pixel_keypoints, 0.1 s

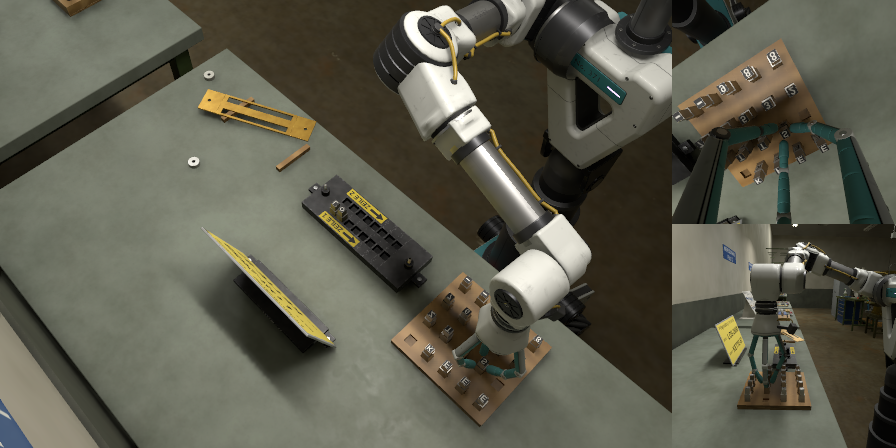R 252 236 1074, 0 52 86, -28 82 -50, 22, tips 0 -17 200, 15 8 199, -15 9 200. Base. Camera 1090, 0 -52 -85

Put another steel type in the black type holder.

R660665500646689498642717502t500505500i497499500m504498500 B500500500
